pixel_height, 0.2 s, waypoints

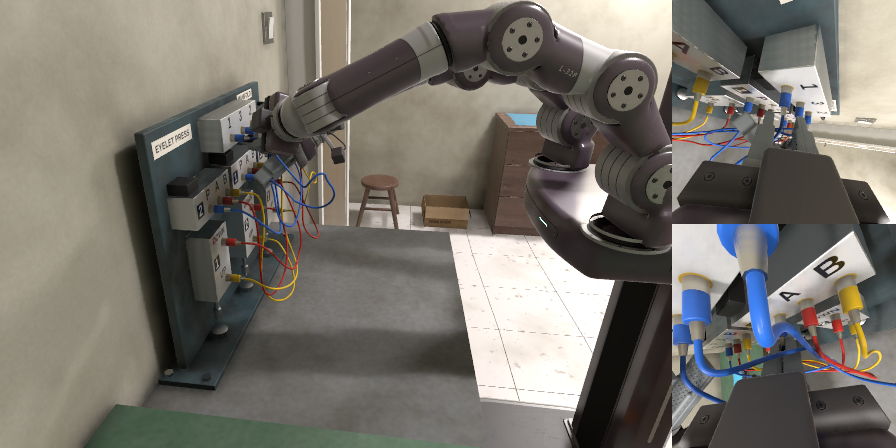R -145 299 859, -69 60 -40, 12 64 76, 6. L -143 207 824, -54 38 75, 7 -87 50, 26. Base. Camera 592, 0 42 91, 100 0 0

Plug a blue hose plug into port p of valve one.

R257178293500501502494 L256137384500500499500 B500500500
